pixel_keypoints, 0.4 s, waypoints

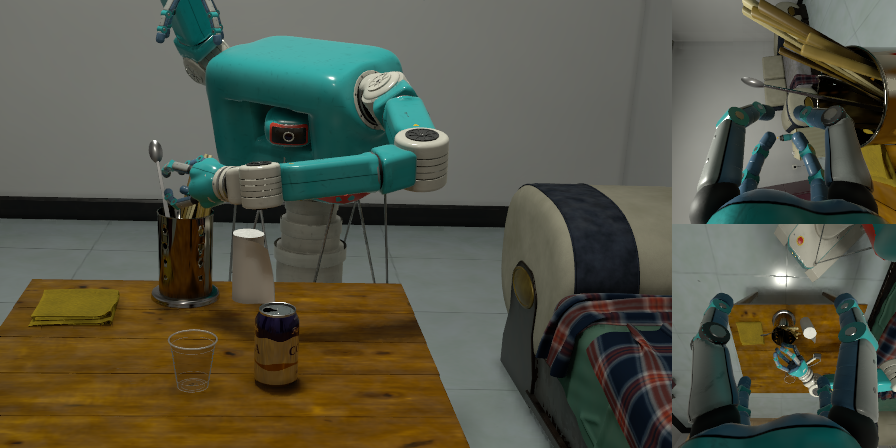R -272 -353 1751, -4 96 28, 76 21 -61, 126, tips 0 -73 123, 72 0 123, 0 72 123, -72 0 123. L -280 -74 1647, -75 -6 66, 52 57 64, 33, tips 0 23 123, 23 0 123, 0 -23 123, -23 0 123. Camera 1185, 4 -96 -28

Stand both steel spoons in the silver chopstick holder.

R355130500330213500382223500 L396434488360446490340416487t500500499i500500500m500499500r499500500
